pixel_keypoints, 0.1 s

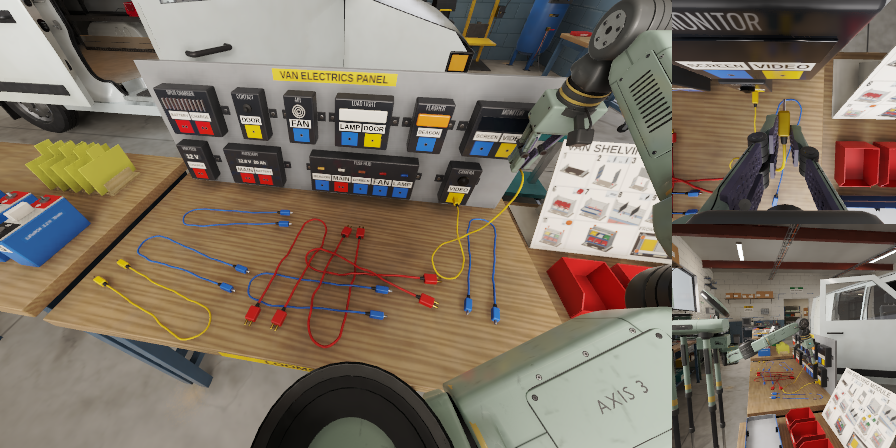R 412 -141 544, 3 49 87, 99 11 -10, 13. Base. Head 8 46. Camera 530, 0 -69 -72

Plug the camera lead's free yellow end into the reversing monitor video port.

R724332503678402502688403504
